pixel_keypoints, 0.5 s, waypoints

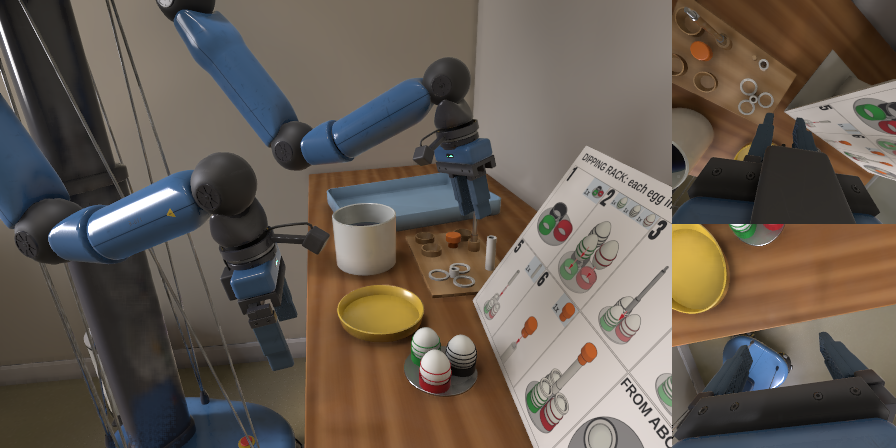R -72 150 601, 26 88 39, 4 40 -92, 94. L 245 -28 774, 31 90 32, 40 18 -90, 30. Base. Camera 463, -7 -92 -39

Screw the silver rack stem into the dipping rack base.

R418551500 L643348667649438676630430661 B500500500
